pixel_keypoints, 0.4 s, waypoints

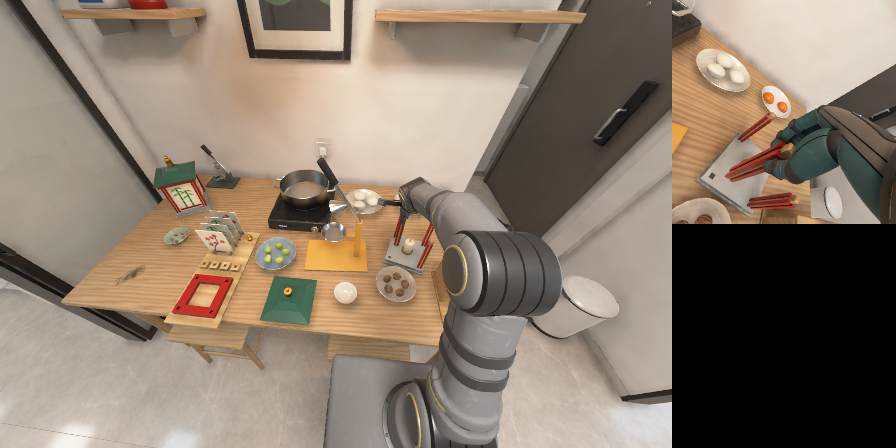R 224 -19 740, 0 68 73, 43 -66 61, 13, tips 13 25 105, 20 50 106, 5 51 105. Base. Head 6 46. Camera 788, 0 -70 -72

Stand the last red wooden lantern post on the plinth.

R567472601559511596560505584t502514496i499493498m500494498
